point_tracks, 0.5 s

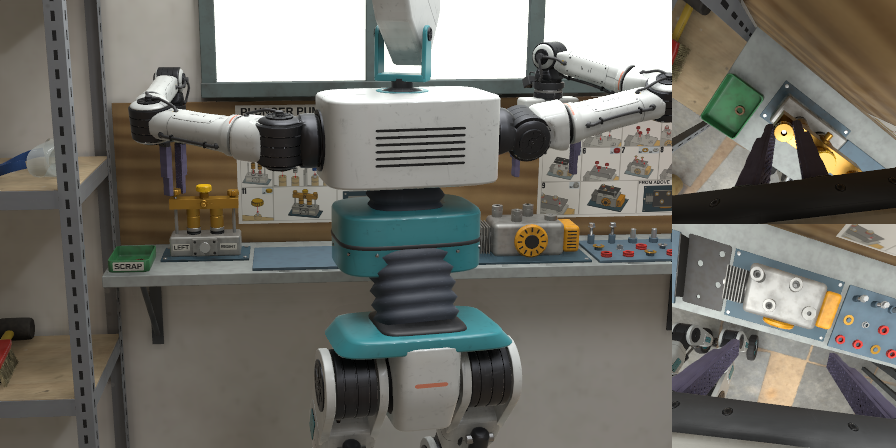R 478 -124 2150, 1 97 25, 98 -5 18, 128. L -385 -83 2238, 0 97 24, 66 -19 73, 27. Base. Camera 631, -1 -97 -25
0: (546.0, 116.8, 2.120)
1: (512.8, 170.3, 2.137)
2: (573.7, 167.6, 2.163)
10: (171.5, 138.5, 2.208)
11: (181.5, 186.7, 2.255)
12: (166.1, 189.9, 2.221)
base: (0.000, 0.000, 0.000)

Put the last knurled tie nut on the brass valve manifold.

0: (545.9, 116.8, 2.121)
1: (512.8, 170.3, 2.137)
2: (573.6, 167.6, 2.163)
10: (171.5, 139.1, 2.209)
11: (186.5, 187.7, 2.251)
12: (161.2, 190.1, 2.225)
